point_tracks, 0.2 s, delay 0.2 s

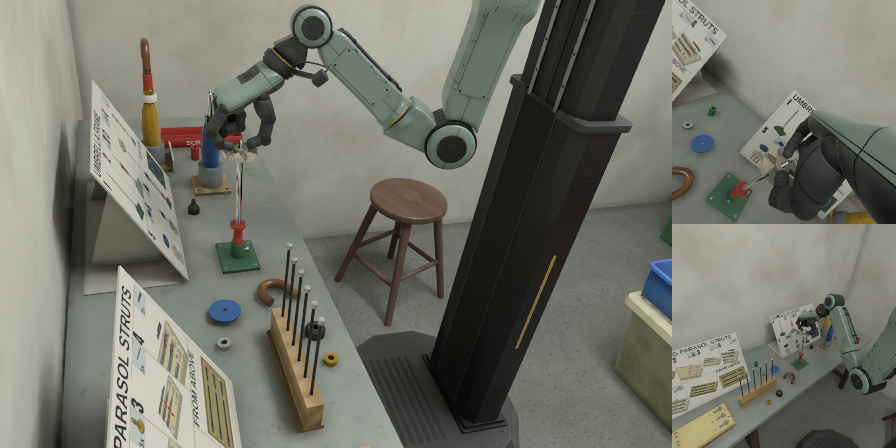R -184 -142 1070, -15 81 57, -91 11 -39, 12, tips 22 34 129, 24 77 131, 8 54 78, -13 51 70. Base. Camera 757, 12 -82 -55
0: (241.6, 88.6, 1.001)
1: (246.3, 147.6, 1.076)
2: (229.6, 148.6, 1.064)
3: (0.022, 0.034, 0.129)
4: (0.024, 0.077, 0.131)
5: (0.008, 0.054, 0.078)
6: (-0.013, 0.051, 0.070)
base: (0.000, 0.000, 0.000)

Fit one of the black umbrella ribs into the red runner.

0: (241.6, 88.6, 1.001)
1: (249.2, 147.5, 1.078)
2: (226.6, 148.7, 1.061)
3: (0.022, 0.026, 0.130)
4: (0.023, 0.085, 0.131)
5: (0.008, 0.052, 0.088)
6: (-0.013, 0.049, 0.079)
